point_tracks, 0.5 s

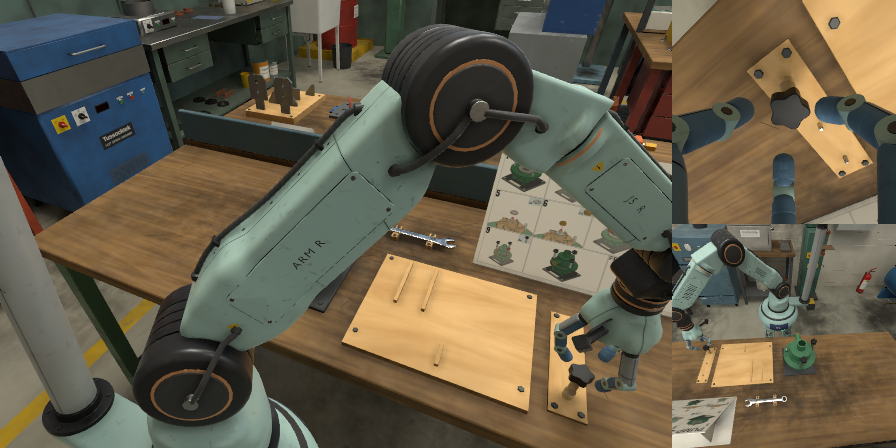R 400 218 615, 2 79 62, 2 -62 79, 50, tips 0 -33 146, 29 17 147, -29 16 146. Base. Camera 653, -2 -79 -61
0: (624.2, 313.0, 0.541)
1: (602.7, 383.8, 0.587)
2: (580.6, 343.4, 0.643)
3: (0.000, -0.033, 0.146)
4: (0.029, 0.017, 0.147)
5: (-0.029, 0.016, 0.146)
base: (0.000, 0.000, 0.000)

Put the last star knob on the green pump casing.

0: (612.2, 323.5, 0.562)
1: (595.6, 391.5, 0.607)
2: (569.9, 351.8, 0.663)
